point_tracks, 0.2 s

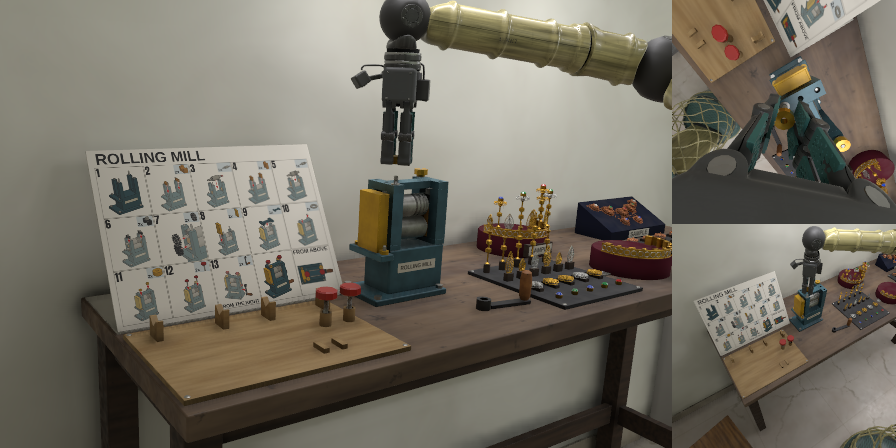R 107 -124 1217, -4 98 22, 20 -20 96, 22. Base. Camera 400, 4 -98 -22
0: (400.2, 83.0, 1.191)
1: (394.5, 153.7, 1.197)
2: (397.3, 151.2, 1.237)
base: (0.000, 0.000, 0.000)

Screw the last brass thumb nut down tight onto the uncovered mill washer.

0: (400.4, 88.1, 1.194)
1: (395.6, 157.9, 1.211)
2: (396.9, 156.6, 1.230)
